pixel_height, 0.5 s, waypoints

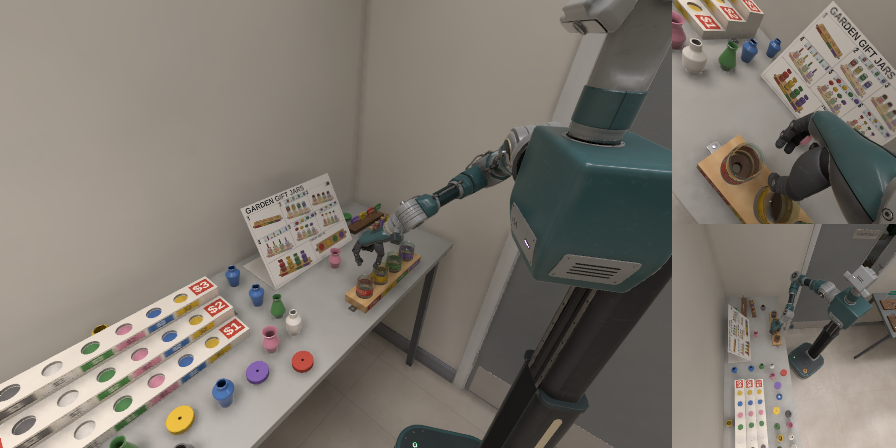R 122 649 818, -2 100 -2, -93 -1 37, 34, tips 15 22 125, 24 71 126, 7 71 125, -10 40 66, -21 39 59. Base. Camera 780, 2 53 85, 100 -3 0

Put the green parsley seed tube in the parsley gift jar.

R368253132500500500484t501507499i499493499m499494499r500500500l500500500 B500500500
